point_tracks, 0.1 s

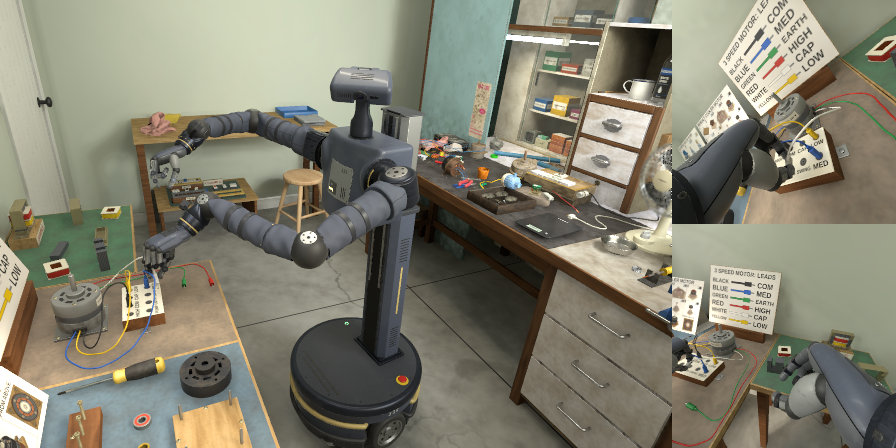R -535 -123 1372, 4 99 -15, -90 -3 -43, 8, tips 15 30 124, 15 63 125, 6 43 74, -10 40 66, -22 39 59. L -467 129 1143, -22 96 17, 73 4 68, 1, tips 15 -35 124, 16 -58 125, 7 -45 63, -10 -43 56, -22 -42 51. Base. Camera 722, 4 -90 -43
0: (163.8, 146.3, 1.391)
1: (167.8, 183.7, 1.378)
2: (158.1, 183.0, 1.366)
3: (0.015, 0.030, 0.124)
4: (0.015, 0.063, 0.125)
5: (0.006, 0.043, 0.074)
6: (-0.010, 0.040, 0.066)
7: (-0.022, 0.039, 0.059)
10: (161.4, 228.4, 1.123)
11: (158.6, 272.7, 1.150)
12: (150.3, 273.0, 1.136)
13: (0.015, -0.035, 0.124)
14: (0.016, -0.058, 0.125)
15: (0.007, -0.045, 0.063)
16: (-0.010, -0.043, 0.056)
17: (-0.022, -0.042, 0.051)
base: (0.000, 0.000, 0.000)

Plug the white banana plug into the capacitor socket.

0: (163.8, 146.2, 1.390)
1: (167.8, 183.6, 1.378)
2: (158.1, 182.9, 1.366)
3: (0.016, 0.030, 0.124)
4: (0.015, 0.064, 0.125)
6: (-0.010, 0.041, 0.066)
7: (-0.021, 0.039, 0.059)
10: (158.4, 229.5, 1.104)
11: (153.1, 272.1, 1.142)
12: (145.6, 272.7, 1.127)
13: (0.015, -0.045, 0.121)
14: (0.017, -0.049, 0.122)
16: (-0.011, -0.043, 0.056)
17: (-0.021, -0.041, 0.051)
